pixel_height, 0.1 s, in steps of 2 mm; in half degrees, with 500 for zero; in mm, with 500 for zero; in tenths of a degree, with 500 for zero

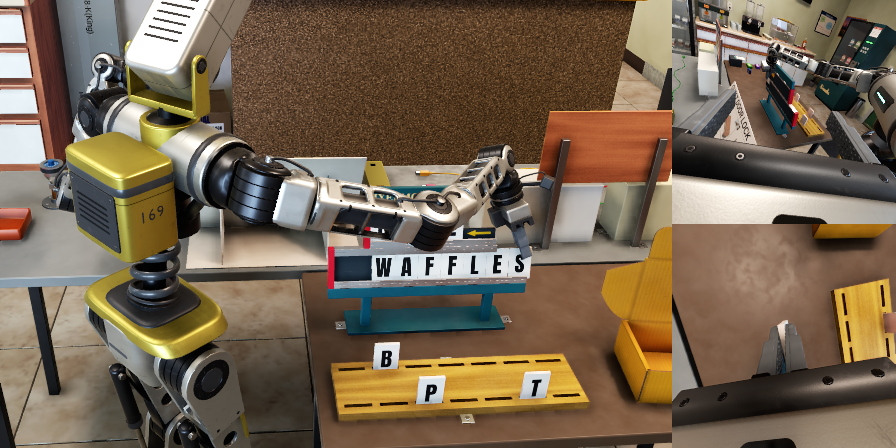R 424 832 1356, 39 91 -15, 10 -20 -97, 6. L -287 582 1571, 93 7 -35, -35 -8 -93, 110. Base. Camera 1804, 2 50 87, 100 -4 0

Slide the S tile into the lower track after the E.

R514250485500500501495 L191088611 B500500500
